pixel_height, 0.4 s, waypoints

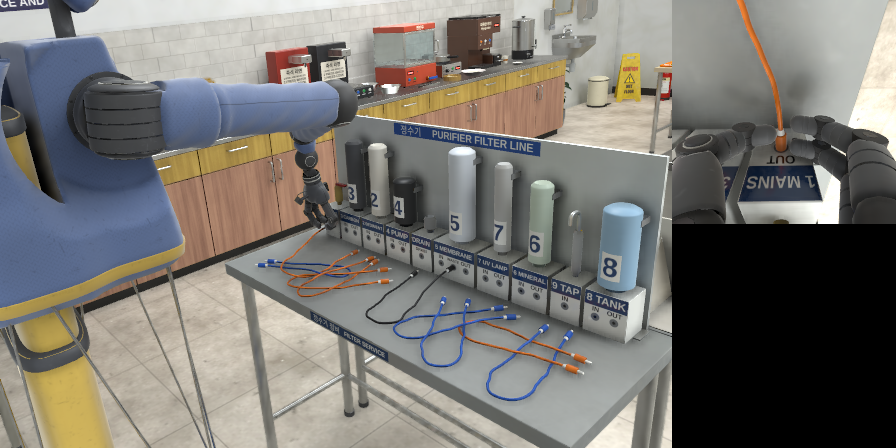R -101 741 1904, 14 98 13, -60 -2 80, 15, tips 0 -20 159, 15 16 159, -15 18 159. Camera 788, -3 36 93, 100 8 0

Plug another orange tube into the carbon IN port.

R327222077497498503508t500496501i500505501m500504501
